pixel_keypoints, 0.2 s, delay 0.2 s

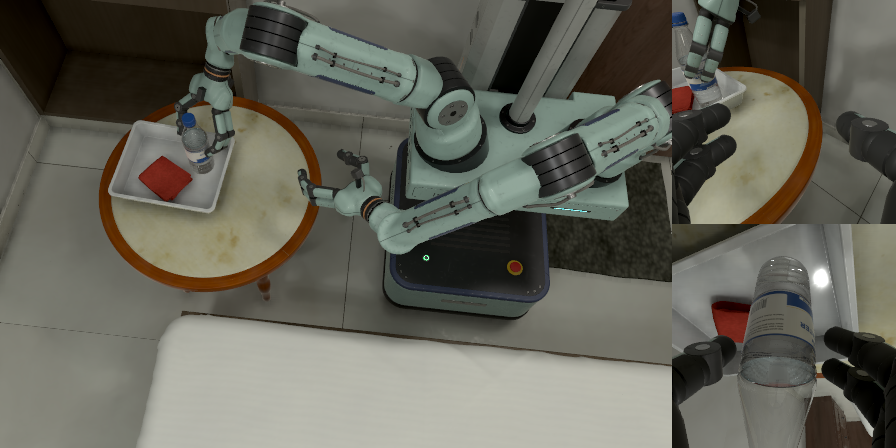R -346 -215 1477, -35 77 54, 83 52 -21, 75, tips 0 -53 177, 15 43 178, -15 46 178. L -27 -134 1396, -58 -54 61, 80 -53 29, 89, tips 0 57 176, 15 -55 178, -15 -55 178. Camera 1892, 4 -43 -90

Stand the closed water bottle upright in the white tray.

R374307498348354498379385497t500496500i500510500m500507500 L518453500507397501468433499t500500500i500499500m500500500
